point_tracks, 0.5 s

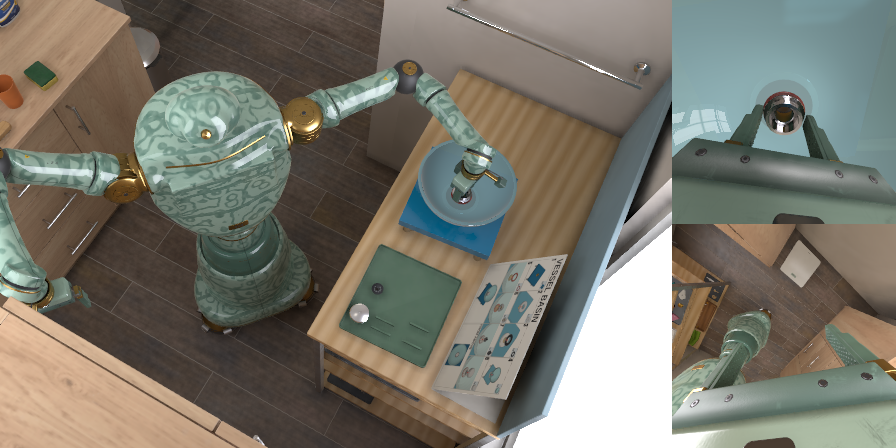R -630 200 1475, -2 42 91, -93 33 -17, 110. L 373 -97 1885, -2 42 91, -69 65 -31, 57. Base. Camera 1808, 2 -42 -91
0: (38.6, 293.6, 1.366)
1: (87.8, 300.5, 1.486)
2: (30.8, 320.3, 1.464)
10: (471.2, 169.7, 1.776)
11: (454.3, 198.2, 1.873)
12: (470.8, 181.6, 1.897)
base: (0.000, 0.000, 0.000)

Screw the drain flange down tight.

0: (38.5, 293.7, 1.366)
1: (87.7, 300.7, 1.486)
2: (30.7, 320.5, 1.464)
10: (471.3, 169.9, 1.776)
11: (456.9, 195.1, 1.878)
12: (468.4, 185.0, 1.892)
